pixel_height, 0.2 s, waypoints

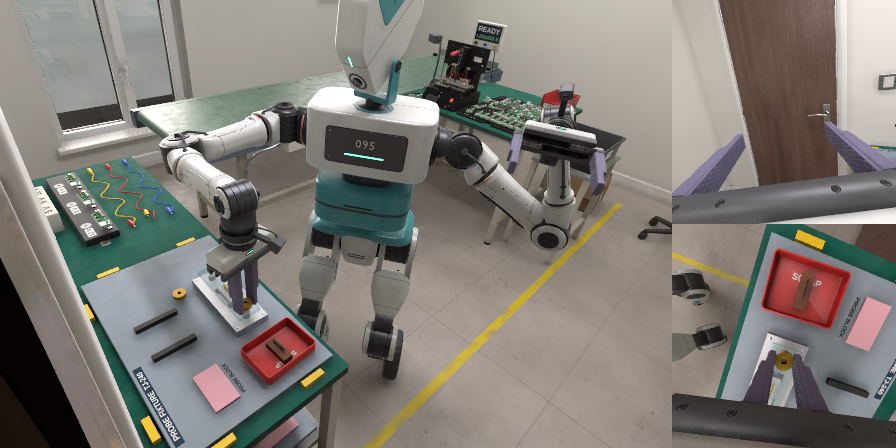R -149 642 601, 0 100 0, -58 0 -81, 27. L 403 311 623, -41 7 -91, -91 -2 41, 128. Base. Camera 716, 4 58 82, 100 -7 0

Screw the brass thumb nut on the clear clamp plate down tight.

R244302074500554500490
